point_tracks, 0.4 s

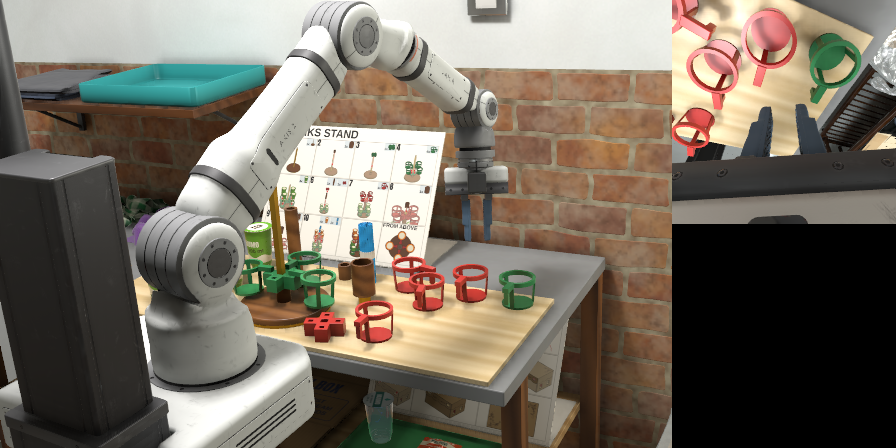R 256 18 1625, 4 99 10, 99 -3 -11, 23. Camera 714, -8 -94 -32
0: (474.6, 166.6, 1.613)
1: (464.5, 233.2, 1.627)
2: (488.5, 232.5, 1.622)

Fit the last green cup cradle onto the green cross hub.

0: (511.5, 196.9, 1.596)
1: (493.7, 262.4, 1.613)
2: (516.8, 265.3, 1.592)
